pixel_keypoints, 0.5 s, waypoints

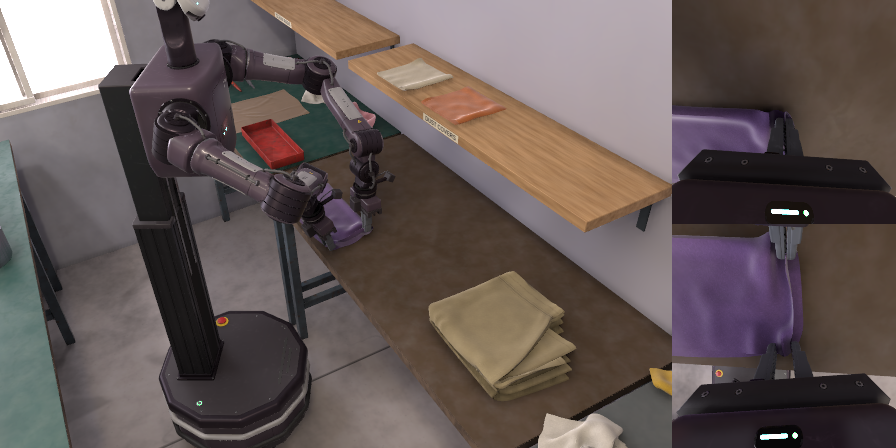R -23 57 1880, 31 65 69, 57 46 -68, 21. L 93 8 1923, 6 80 59, 44 51 -74, 2. Base. Camera 1176, -7 -80 -59

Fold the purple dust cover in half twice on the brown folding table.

R478488502485523503495535500 L528453500530504502529501499 B500500500
